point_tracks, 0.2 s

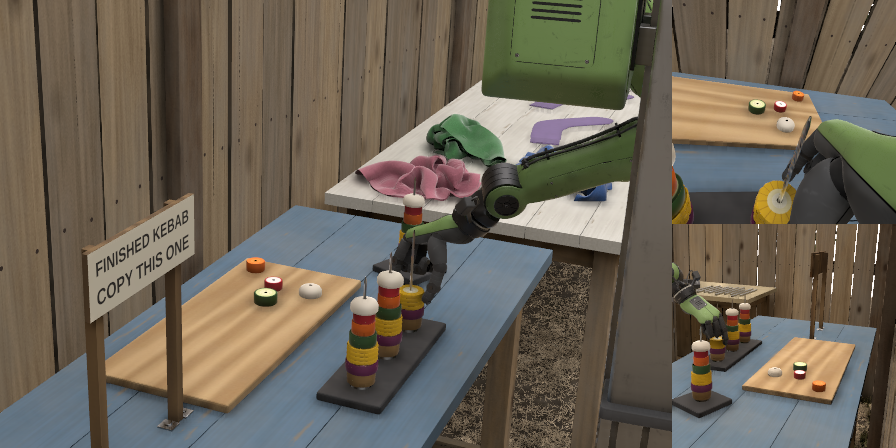R 121 104 1797, -28 95 10, -68 -28 67, 34, tips 15 13 124, 15 81 126, 7 44 70, -10 40 63. Base. Camera 802, 3 -94 -35
0: (432.5, 216.4, 1.785)
1: (423.2, 293.1, 1.779)
2: (398.5, 282.4, 1.816)
3: (0.015, 0.013, 0.124)
4: (0.015, 0.081, 0.126)
5: (0.007, 0.044, 0.070)
6: (-0.010, 0.040, 0.063)
base: (0.000, 0.000, 0.000)

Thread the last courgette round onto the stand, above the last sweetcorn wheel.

0: (432.6, 197.1, 1.773)
1: (425.0, 274.5, 1.768)
2: (399.5, 264.4, 1.804)
5: (0.007, 0.043, 0.074)
6: (-0.010, 0.040, 0.065)
